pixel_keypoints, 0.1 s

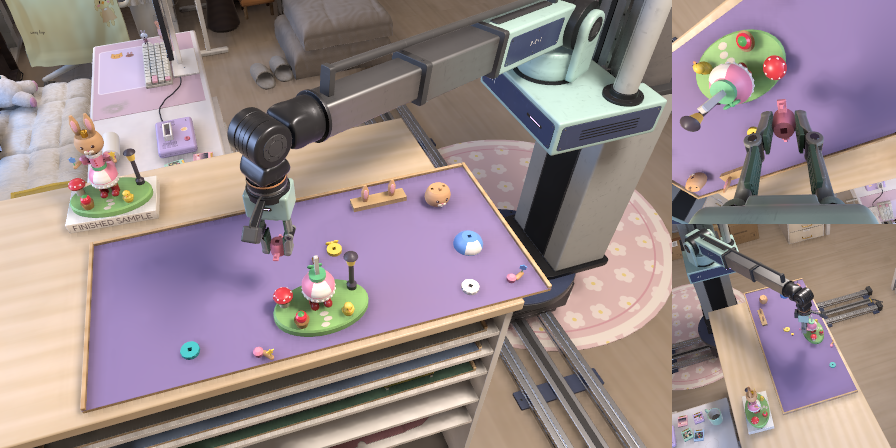R -101 35 950, 4 70 71, -99 -9 14, 26. Base. Camera 1669, -4 -70 -71

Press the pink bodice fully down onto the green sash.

R441444474455520482443525471
